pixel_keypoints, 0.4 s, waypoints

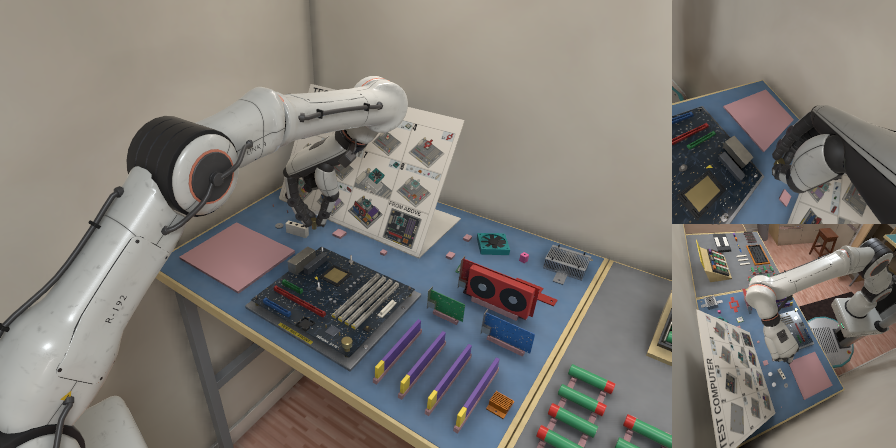R -46 -15 1054, 4 82 58, -92 -19 34, 6, tips 22 52 176, 33 78 178, 9 81 179, -14 61 80, -31 59 73. Base. Camera 667, -4 -83 -56

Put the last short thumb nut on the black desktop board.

R482436492489513492481510489t500518494i498492497m500489495r500500500l501499501 B501500500
